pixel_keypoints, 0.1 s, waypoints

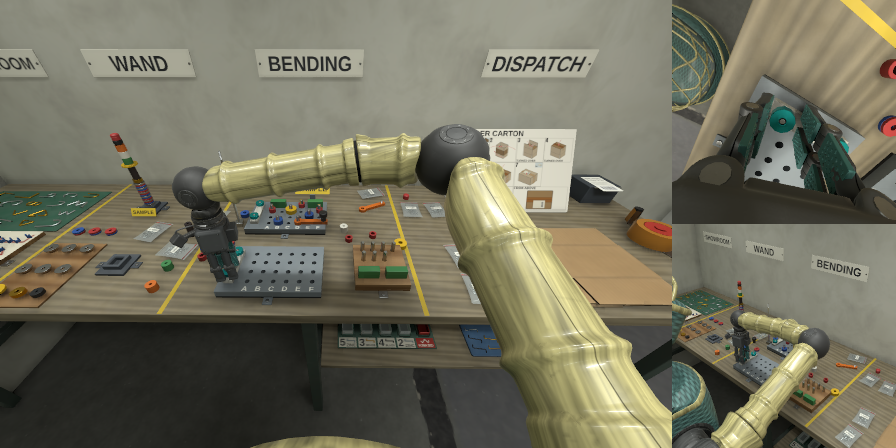R -280 112 651, 0 80 60, -25 -58 77, 36. Base. Head 7 37. Camera 1322, 0 -80 -60

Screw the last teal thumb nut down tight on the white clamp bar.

R377509500399570518383558484
